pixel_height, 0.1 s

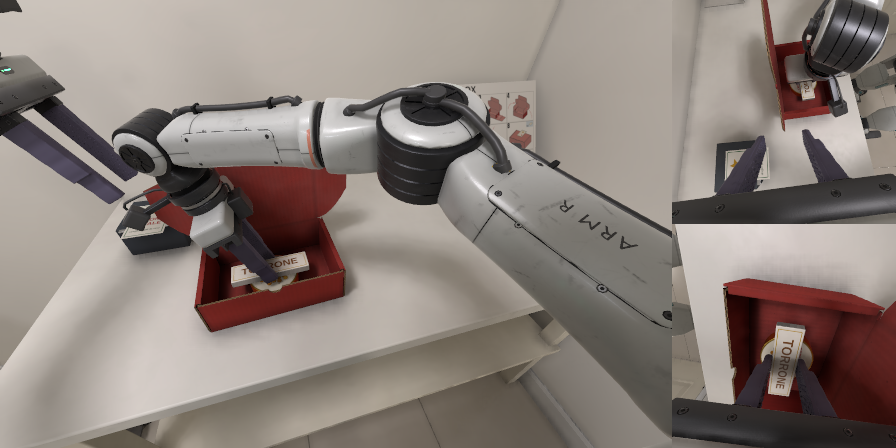R -127 355 316, 33 94 10, -30 0 95, 39. L -333 192 340, 39 91 11, 30 -1 -95, 60. Base. Head -16 39. Camera 410, 0 63 78, 100 0 0

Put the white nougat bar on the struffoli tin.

R268267048500500500498 L117181218 B500500500
